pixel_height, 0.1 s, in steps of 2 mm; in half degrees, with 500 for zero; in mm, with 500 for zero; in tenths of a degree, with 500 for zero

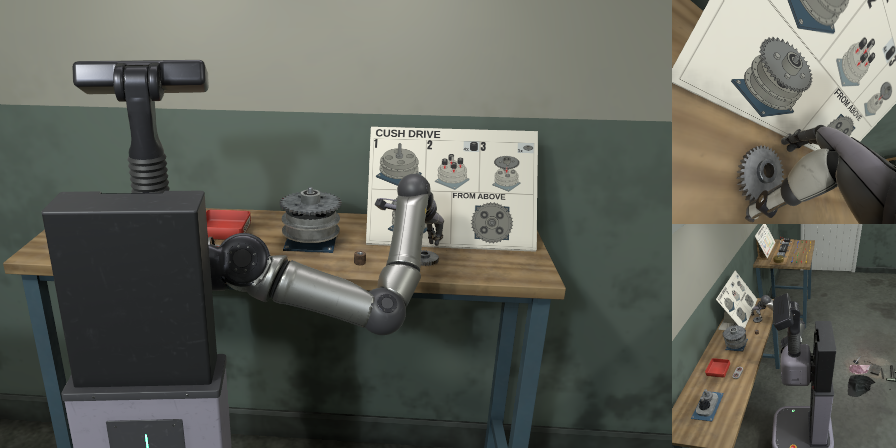R 216 661 1403, 0 100 0, 58 0 81, 78, tips 13 -6 105, 20 85 105, 6 85 105, -8 34 56. Base. Camera 1515, 0 39 92, 100 -1 0

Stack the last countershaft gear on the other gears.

R423252419500500500501t500499500i500500500m500501500r500500499 B500500500
